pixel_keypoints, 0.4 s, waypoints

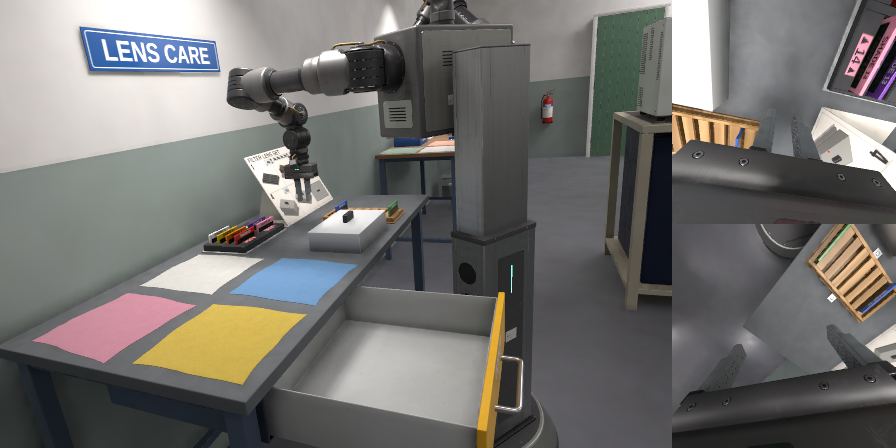R 252 -351 1712, 11 95 28, -85 23 -47, 110. L -112 -94 1566, 11 96 27, -91 -1 40, 22. Base. Camera 1288, -10 -96 -28

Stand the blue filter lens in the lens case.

R561317500 L497404561496451560506451561 B500500500
